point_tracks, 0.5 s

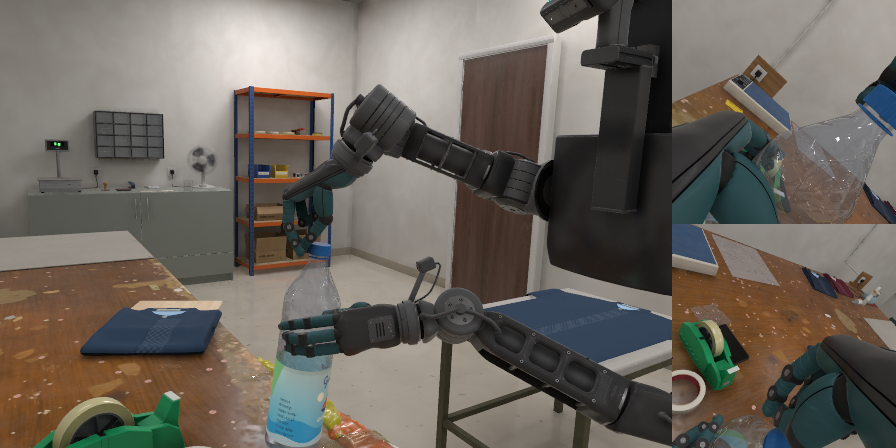R -44 36 759, -3 99 16, -95 -8 29, 0, tips 20 52 117, 29 53 124, 5 51 121, -10 43 55. L -39 152 781, -79 10 61, 60 -9 79, 83, tips 13 -1 124, 20 -101 126, 4 -97 125, -12 -99 122. Camera 479, 2 -99 -15
0: (308.1, 167.1, 0.740)
1: (312.4, 247.0, 0.756)
2: (300.1, 245.8, 0.762)
3: (0.020, 0.052, 0.117)
4: (0.029, 0.053, 0.124)
5: (0.005, 0.051, 0.121)
6: (-0.010, 0.043, 0.055)
10: (373.8, 321.4, 0.708)
11: (330.1, 312.3, 0.822)
12: (287.6, 328.2, 0.741)
13: (0.013, -0.001, 0.124)
14: (0.020, -0.101, 0.126)
15: (0.004, -0.097, 0.125)
16: (-0.012, -0.099, 0.122)

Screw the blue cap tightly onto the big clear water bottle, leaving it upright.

0: (308.9, 167.3, 0.741)
1: (313.5, 247.1, 0.757)
2: (301.2, 246.0, 0.762)
3: (0.017, 0.056, 0.115)
4: (0.022, 0.044, 0.121)
5: (0.006, 0.049, 0.120)
6: (-0.010, 0.042, 0.058)
10: (372.4, 322.1, 0.707)
11: (326.1, 313.6, 0.816)
12: (289.7, 328.0, 0.746)
13: (0.022, -0.028, 0.123)
14: (0.020, -0.098, 0.127)
15: (0.004, -0.090, 0.125)
16: (-0.013, -0.095, 0.122)
